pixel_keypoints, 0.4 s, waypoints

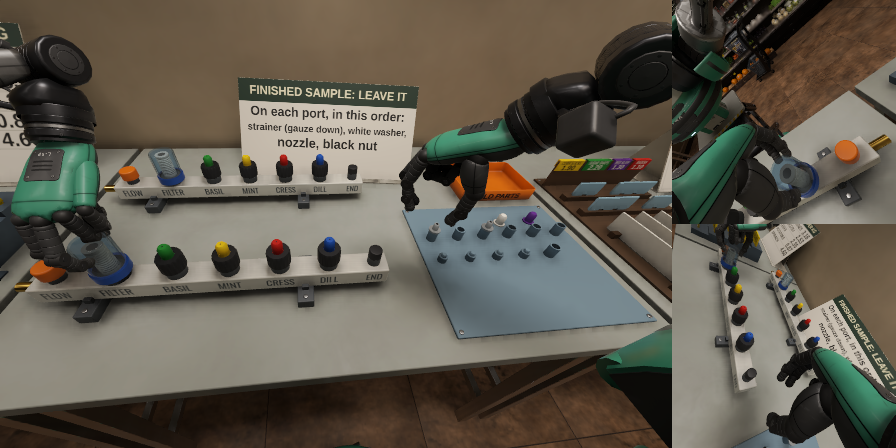R 137 -22 372, -5 72 69, -80 -44 40, 42, tips 15 18 124, 24 75 125, 6 75 125, -10 40 66, -21 39 59. L -344 29 364, -5 72 70, -13 -69 71, 40, tips 14 -19 124, 24 -74 125, 6 -74 125, -10 -43 56, -22 -42 51. Base. Head -19 36. Camera 409, 5 -72 -69

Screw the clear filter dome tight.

R625352498616490496572461501t500500500i500500500m500500500r500500500l500500500 L185421499261513485244550515t505459484i497521494m499520492r500500500l501501500 B500500500
